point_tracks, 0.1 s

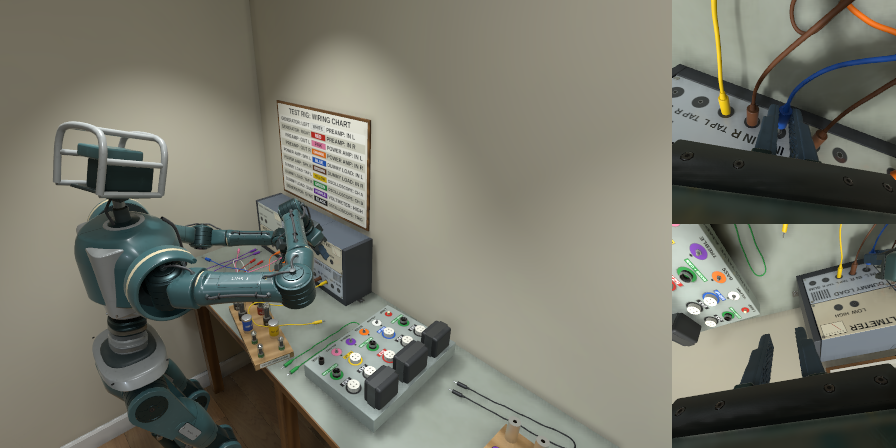R -46 94 1314, 40 63 66, -64 -33 70, 28. L -119 211 1649, 44 75 49, -62 -14 77, 14. Base. Camera 1779, -2 -90 -44
0: (304.0, 228.9, 1.234)
1: (325.3, 254.9, 1.297)
2: (316.2, 249.3, 1.330)
10: (291.1, 253.8, 1.590)
11: (303.4, 274.1, 1.662)
12: (308.1, 276.0, 1.636)
base: (0.000, 0.000, 0.000)

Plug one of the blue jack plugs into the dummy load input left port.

0: (304.1, 229.0, 1.234)
1: (325.4, 255.0, 1.297)
2: (316.4, 249.4, 1.330)
10: (293.4, 252.9, 1.596)
11: (306.5, 273.6, 1.662)
12: (309.3, 274.7, 1.646)
